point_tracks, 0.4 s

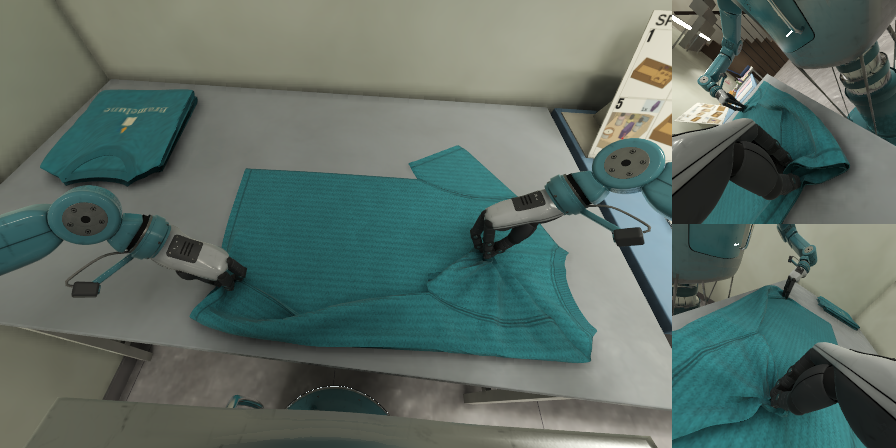R 285 50 522, -3 69 72, -98 -18 13, 0, tips 14 41 125, 21 46 124, 5 50 126. L -198 105 502, 8 51 86, -99 -6 13, 6, tips 15 -33 125, 21 -53 126, 4 -55 126. Base. Head 3 56. Camera 494, 0 -56 -83
0: (519.4, 202.0, 0.436)
1: (492.5, 250.9, 0.521)
2: (481.3, 248.9, 0.524)
3: (0.014, 0.041, 0.125)
4: (0.021, 0.046, 0.124)
5: (0.005, 0.050, 0.126)
10: (190.3, 253.9, 0.399)
11: (218.5, 280.8, 0.503)
12: (231.9, 282.0, 0.500)
13: (0.015, -0.033, 0.125)
14: (0.021, -0.053, 0.126)
15: (0.004, -0.055, 0.126)
base: (0.000, 0.000, 0.000)
head: (0.055, 0.978)

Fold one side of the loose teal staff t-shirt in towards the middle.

3: (0.020, 0.078, 0.105)
4: (0.018, 0.025, 0.112)
5: (0.005, 0.036, 0.118)
10: (192.4, 254.4, 0.399)
11: (221.6, 281.3, 0.504)
12: (232.0, 282.3, 0.501)
13: (0.017, -0.055, 0.117)
14: (0.020, -0.037, 0.120)
15: (0.005, -0.045, 0.122)
head: (0.057, 0.977)
